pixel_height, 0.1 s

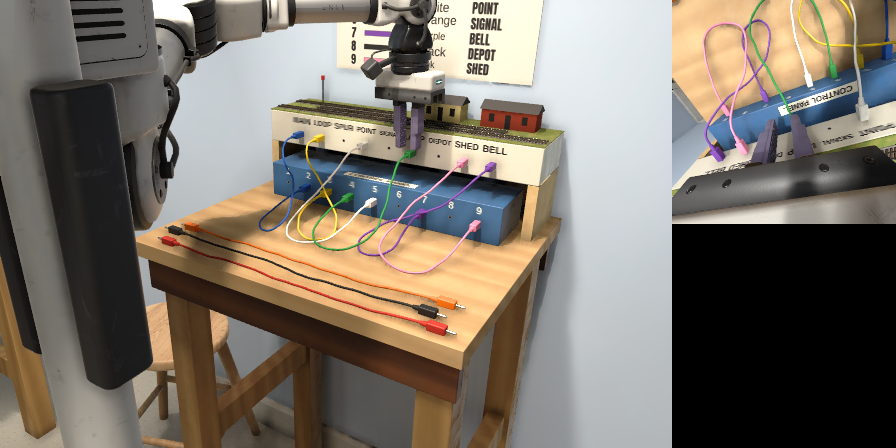R 128 252 985, 4 100 1, -77 2 64, 20. Base. Camera 407, 0 38 92, 100 -1 0

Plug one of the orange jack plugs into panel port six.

R410146153500518495500
